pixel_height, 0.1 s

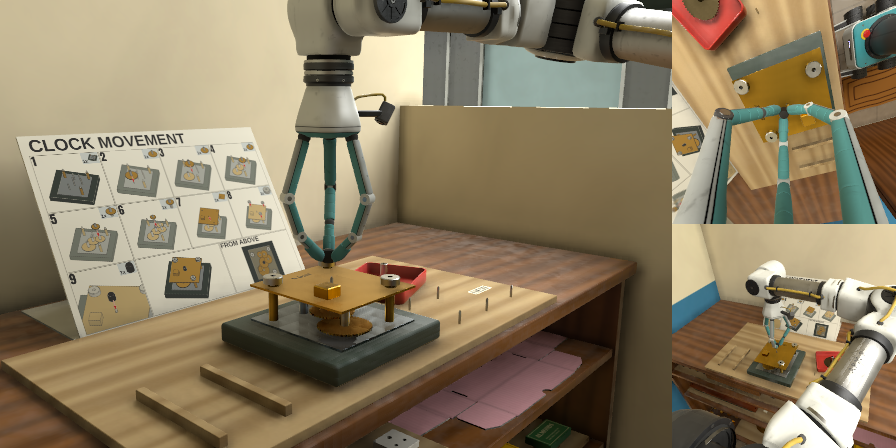R -9 189 776, 0 100 1, -3 1 -100, 10, tips 0 -12 198, 10 6 199, -10 5 199. Base. Camera 320, 0 20 98, 100 0 0

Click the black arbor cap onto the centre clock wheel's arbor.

R331260120499495499490t500509497i487492494m514494495 B500500500
